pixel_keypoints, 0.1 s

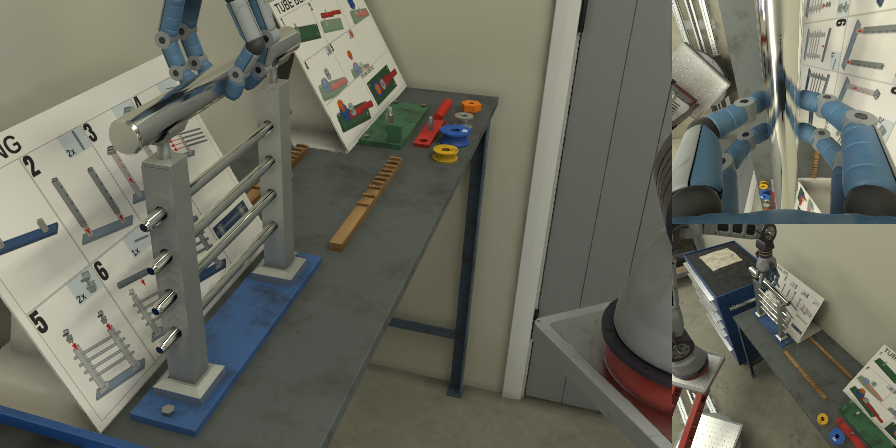R -117 -148 755, 0 88 48, -94 -16 30, 24, tips 19 -21 146, 18 19 145, -18 19 146, -18 -21 146. Base. Camera 539, 0 -88 -47

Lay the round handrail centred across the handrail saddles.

R375119501399286504372282498t500521492i500471487m500469485r500532485 B500500500
